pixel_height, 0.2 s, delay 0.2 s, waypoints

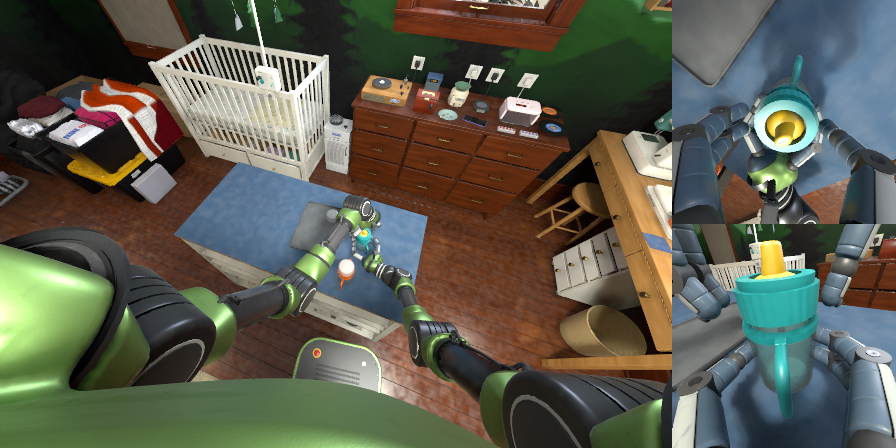R 121 896 479, -28 17 94, 96 0 28, 59, tips 0 -38 145, 12 37 147, -12 37 146. L 118 836 482, -8 100 -3, 91 8 40, 77, tips 0 48 145, 12 -46 146, -12 -47 146. Base. Camera 944, 0 84 54, 100 0 0

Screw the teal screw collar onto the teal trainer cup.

R362241048499501500486t500530491i500473493m500473494 L363233107500502500478t500487500i500512500m500513500 B500500500
